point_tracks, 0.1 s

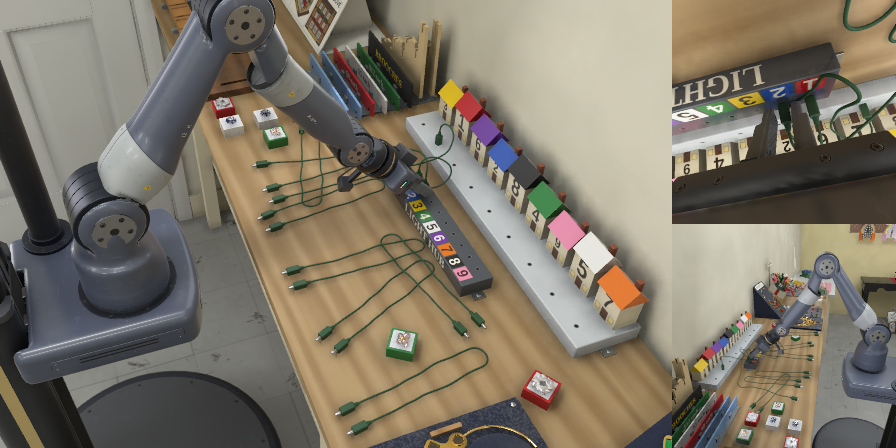R 164 -73 1436, 64 31 71, -42 -63 65, 19. Base. Camera 1848, 0 -72 -70
0: (383.5, 162.3, 1.351)
1: (425.4, 191.0, 1.424)
2: (415.4, 178.9, 1.449)
base: (0.000, 0.000, 0.000)

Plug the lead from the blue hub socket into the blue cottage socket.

0: (381.0, 157.5, 1.341)
1: (422.9, 187.1, 1.414)
2: (412.9, 174.9, 1.439)
